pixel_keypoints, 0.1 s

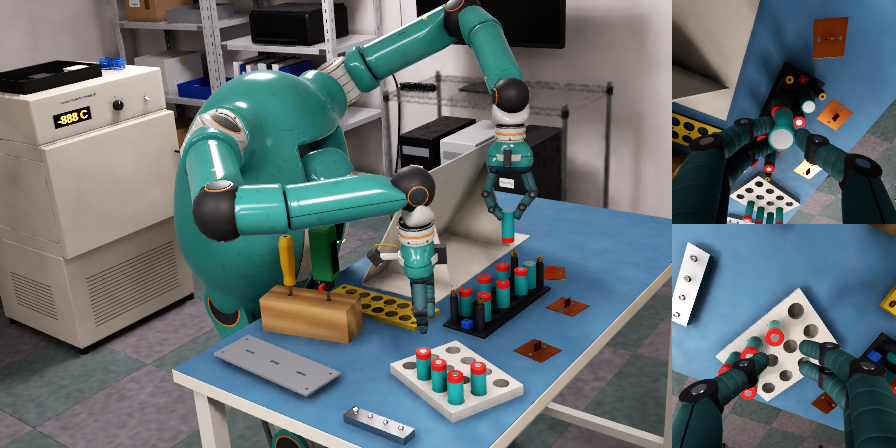R 147 156 1430, 11 90 41, 11 -43 90, 29, tips 0 -23 146, 12 22 147, -12 22 147. L 351 -25 1724, 4 97 25, 95 5 -32, 16, tips 0 17 145, 12 -17 146, -12 -16 146. Base. Camera 793, -8 -93 -35

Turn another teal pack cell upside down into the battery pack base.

R581566506584672502585653500t500500500i500500500m500500500 L674410500679495507668494504t500486494i500512496m500511496
